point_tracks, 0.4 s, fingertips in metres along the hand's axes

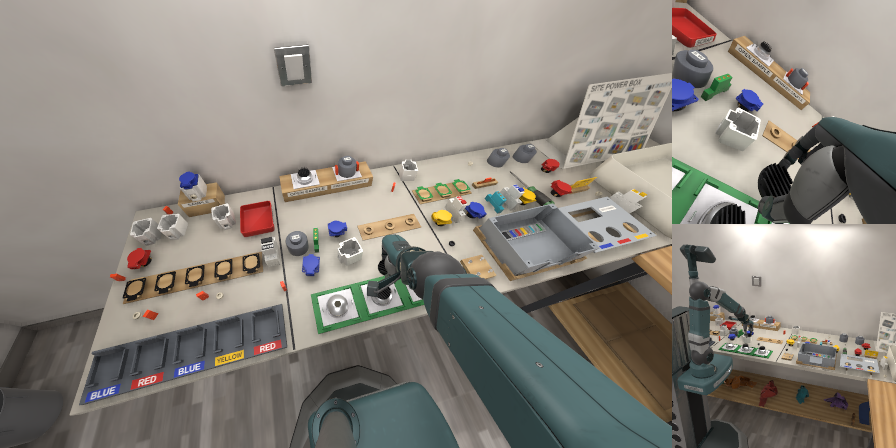R 126 103 559, 0 57 82, -4 -82 57, 23, tips 15 19 124, 15 71 126, 7 44 63. Base. Head 76 55. Camera 633, 0 -57 -82
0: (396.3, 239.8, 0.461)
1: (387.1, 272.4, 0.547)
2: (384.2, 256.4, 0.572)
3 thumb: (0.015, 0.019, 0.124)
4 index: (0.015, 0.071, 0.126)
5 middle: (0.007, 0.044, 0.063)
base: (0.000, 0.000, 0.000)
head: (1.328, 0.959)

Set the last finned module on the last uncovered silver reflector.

0: (383.3, 261.5, 0.434)
1: (375.9, 289.4, 0.524)
2: (373.2, 277.9, 0.540)
3 thumb: (0.016, 0.027, 0.123)
4 index: (0.016, 0.061, 0.123)
